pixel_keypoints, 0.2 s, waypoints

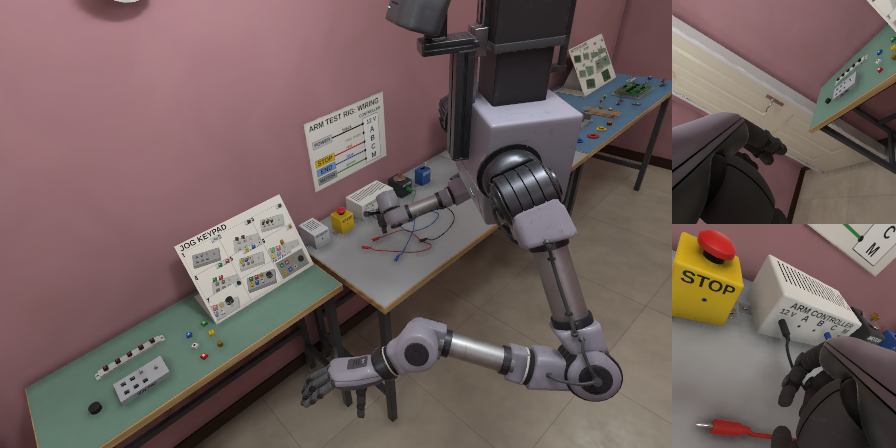R 191 22 1713, 12 81 57, -4 -57 82, 8, tips 16 30 108, 22 63 109, 5 44 74, -11 40 66, -27 38 60. L -3 369 878, -31 90 30, 94 34 -5, 96, tips 15 12 123, 26 -105 124, 5 -106 125, -16 -106 122, -40 -102 103. Base. Camera 1067, -12 -81 -58

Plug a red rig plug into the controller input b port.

R542475504545516501543507506t500500500i500500500m500500500r500500500l500500500
